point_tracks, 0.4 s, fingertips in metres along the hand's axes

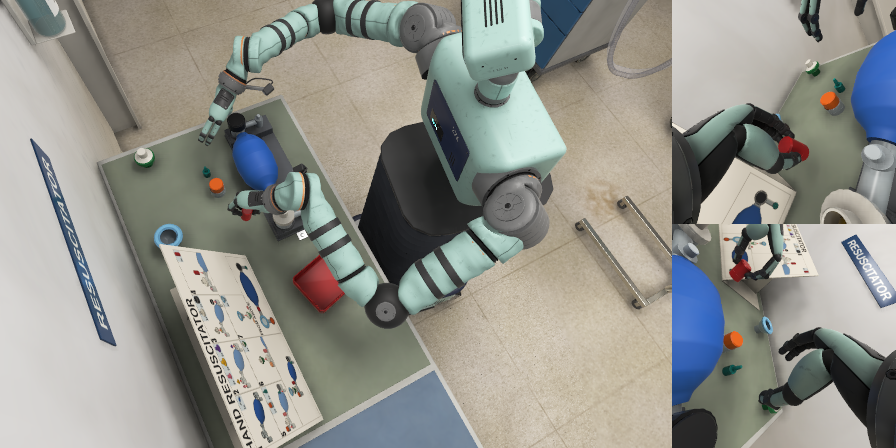R -298 -222 1172, -48 47 74, -27 72 -63, 57, tips 12 5 104, 20 74 105, 5 74 105. L -206 -30 1134, -25 34 91, 97 14 21, 18, tips 13 -24 104, 20 -54 105, 5 -54 105. Base. Camera 1156, 8 -38 -92
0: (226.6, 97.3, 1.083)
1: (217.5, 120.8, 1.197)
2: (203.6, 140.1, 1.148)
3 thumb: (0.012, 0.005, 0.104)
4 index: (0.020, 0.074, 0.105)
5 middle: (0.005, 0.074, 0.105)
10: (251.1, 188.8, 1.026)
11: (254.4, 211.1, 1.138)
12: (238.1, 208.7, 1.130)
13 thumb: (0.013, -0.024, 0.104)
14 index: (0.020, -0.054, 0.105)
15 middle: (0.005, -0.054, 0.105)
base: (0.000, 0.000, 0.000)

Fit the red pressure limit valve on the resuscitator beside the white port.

0: (226.5, 97.3, 1.083)
1: (217.5, 120.7, 1.197)
2: (203.5, 140.1, 1.148)
3 thumb: (0.012, 0.004, 0.104)
10: (263.9, 167.2, 1.018)
11: (265.5, 189.9, 1.131)
12: (255.9, 191.9, 1.125)
13 thumb: (0.014, -0.039, 0.100)
14 index: (0.019, -0.046, 0.103)
15 middle: (0.005, -0.048, 0.102)
